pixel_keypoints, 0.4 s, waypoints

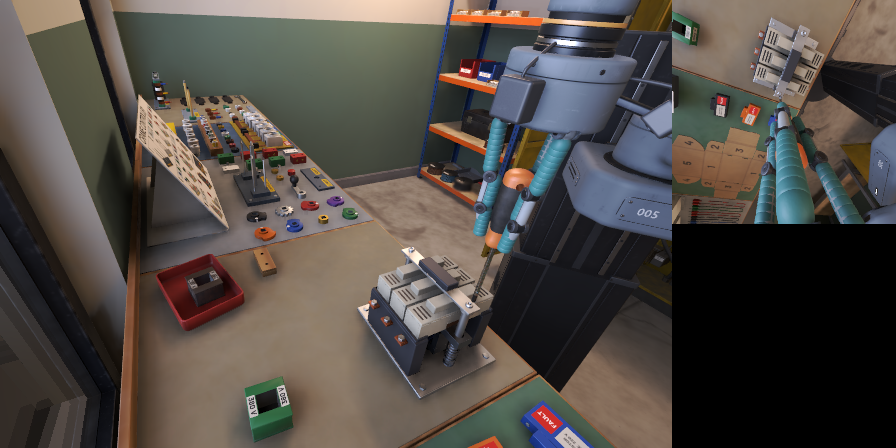R 203 8 409, -5 83 56, -1 -56 83, 28. Base. Camera 1345, 4 -84 -54

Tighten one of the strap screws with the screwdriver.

R699368504677517531644501473 B500500500
